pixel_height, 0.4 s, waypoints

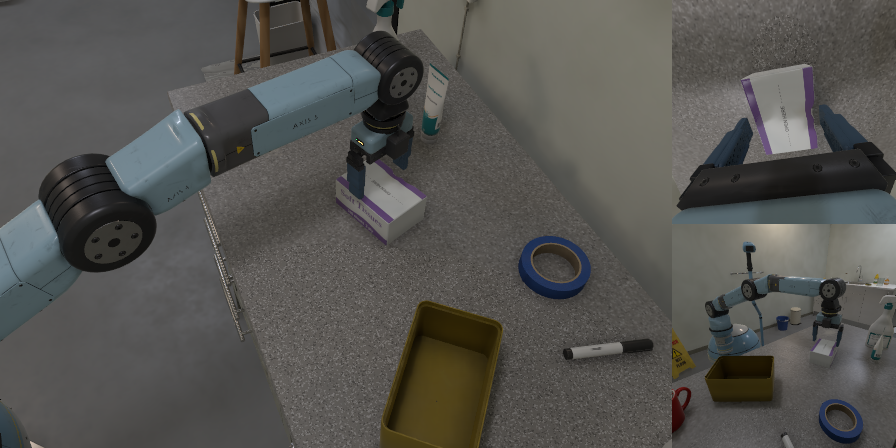R 70 780 745, 0 100 0, 75 0 66, 94. Camera 868, 0 77 63, 100 1 0

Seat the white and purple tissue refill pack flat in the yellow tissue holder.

R379177084
